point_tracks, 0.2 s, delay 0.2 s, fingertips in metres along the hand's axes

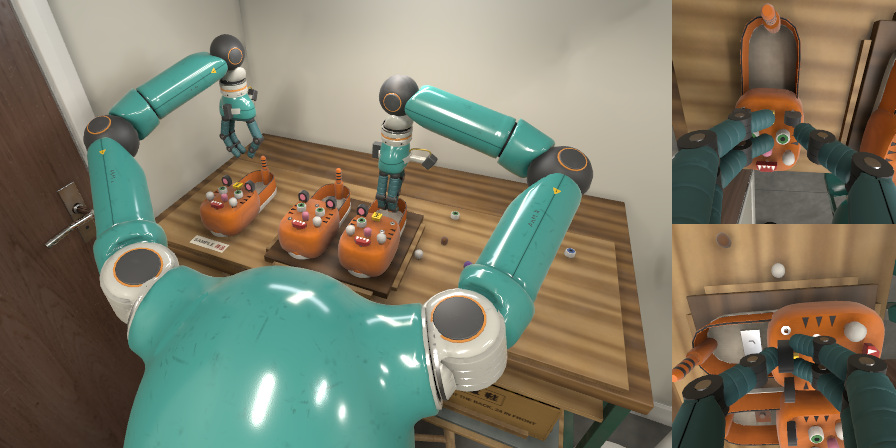R 120 -48 891, 3 78 62, -42 58 -70, 6, tips 0 -11 145, 12 12 146, -12 12 146. L -226 -182 1028, 2 78 62, 91 24 -33, 16, tips 0 17 146, 12 -16 147, -12 -16 146. Base. Camera 678, -3 -78 -62
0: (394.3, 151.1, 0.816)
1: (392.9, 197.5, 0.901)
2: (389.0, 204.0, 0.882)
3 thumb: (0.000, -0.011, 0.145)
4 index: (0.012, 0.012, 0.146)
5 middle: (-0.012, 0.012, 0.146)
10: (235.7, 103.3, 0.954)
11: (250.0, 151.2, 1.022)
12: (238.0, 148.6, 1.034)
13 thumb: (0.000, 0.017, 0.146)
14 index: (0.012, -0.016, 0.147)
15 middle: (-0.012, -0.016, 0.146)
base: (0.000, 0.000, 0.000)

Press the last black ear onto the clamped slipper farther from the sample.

0: (395.4, 154.4, 0.818)
1: (393.3, 201.1, 0.900)
2: (390.5, 206.2, 0.886)
3 thumb: (0.000, 0.009, 0.135)
4 index: (0.012, -0.005, 0.138)
5 middle: (-0.012, -0.005, 0.138)
10: (235.7, 103.1, 0.953)
11: (250.1, 151.0, 1.022)
12: (238.0, 148.4, 1.034)
